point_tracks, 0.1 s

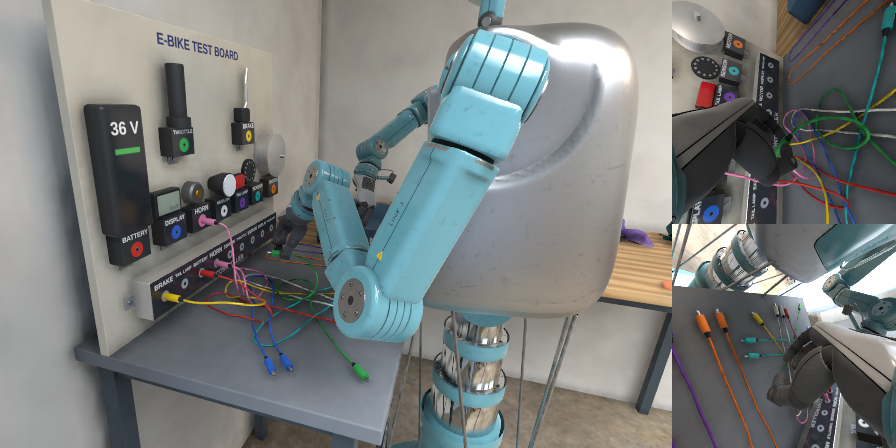R 48 13 1007, -38 88 29, 8 34 -94, 12, tips 17 28 106, 18 66 108, 6 43 74. L -125 73 832, -41 90 11, 38 29 -88, 0, tips 18 -36 105, 18 -57 107, 6 -45 62. Base. Camera 429, 4 -95 -30
0: (371.7, 186.0, 0.972)
1: (352.5, 225.7, 1.022)
2: (354.1, 230.0, 0.992)
3: (0.017, 0.028, 0.106)
4: (0.018, 0.066, 0.108)
5: (0.006, 0.043, 0.074)
10: (299.3, 206.2, 0.818)
11: (278.3, 258.5, 0.823)
12: (275.9, 255.1, 0.841)
13: (0.018, -0.036, 0.105)
14: (0.018, -0.057, 0.107)
15: (0.006, -0.045, 0.062)
base: (0.000, 0.000, 0.000)

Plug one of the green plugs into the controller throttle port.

0: (371.7, 186.0, 0.972)
1: (352.4, 225.7, 1.022)
2: (354.1, 230.1, 0.991)
3: (0.017, 0.027, 0.107)
5: (0.006, 0.044, 0.075)
10: (296.4, 202.5, 0.837)
11: (274.1, 252.1, 0.849)
12: (273.5, 248.8, 0.868)
13: (0.020, -0.052, 0.097)
14: (0.022, -0.041, 0.096)
15: (0.006, -0.045, 0.063)
